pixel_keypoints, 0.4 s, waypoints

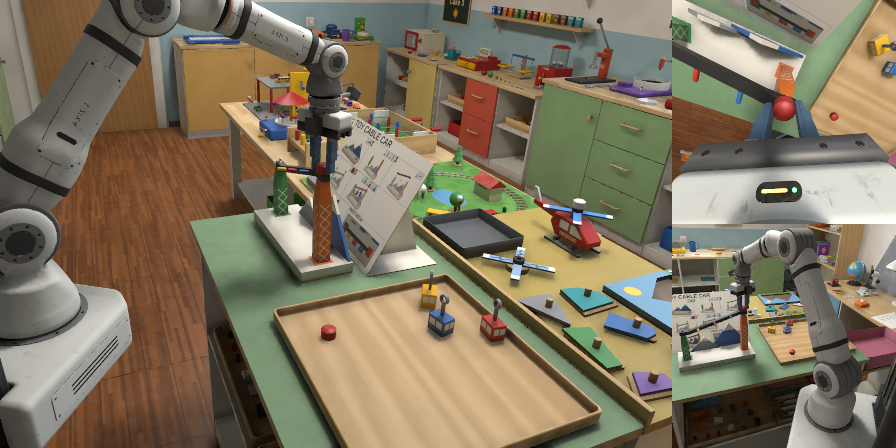R -28 -125 1185, -4 90 43, 78 30 -55, 30. Base. Camera 668, 4 -90 -43

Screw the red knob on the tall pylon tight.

R488330500484410494489414506 B500500500
